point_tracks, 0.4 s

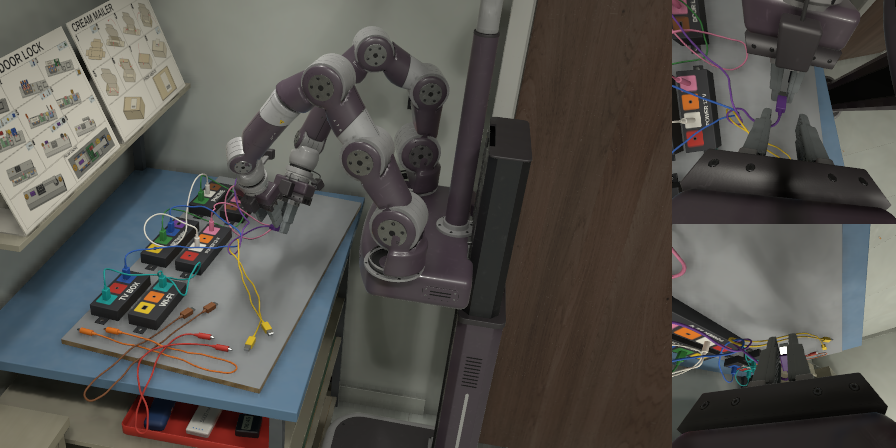R -138 8 1818, -33 94 3, 85 31 -42, 15. L -157 -15 1751, 20 58 79, 84 31 -44, 36. Base. Camera 1074, 6 -86 -51
0: (295.1, 180.1, 1.815)
1: (273.3, 223.9, 1.826)
2: (284.9, 228.3, 1.811)
10: (254.4, 185.0, 1.656)
11: (278.2, 220.1, 1.738)
12: (259.4, 213.0, 1.763)
base: (0.000, 0.000, 0.000)

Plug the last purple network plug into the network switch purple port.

0: (295.0, 180.2, 1.815)
1: (274.2, 224.3, 1.825)
2: (284.1, 228.0, 1.812)
10: (255.6, 187.2, 1.665)
11: (279.1, 221.3, 1.750)
12: (260.0, 214.3, 1.773)
